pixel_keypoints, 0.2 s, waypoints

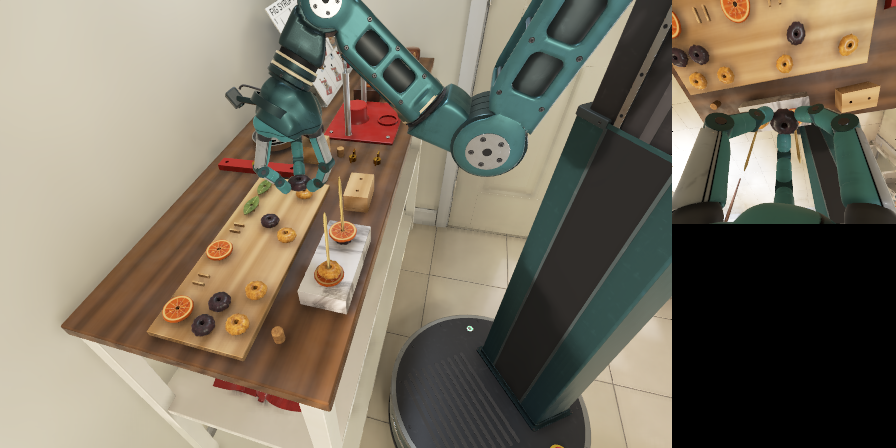R -59 -70 589, 6 72 69, 84 -41 36, 30, tips 0 -23 152, 20 12 152, -20 12 152. Base. Camera 1356, -7 -73 -69

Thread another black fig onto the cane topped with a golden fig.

R454312428455434442477421433t500506498i492496497m508495496 B500500500
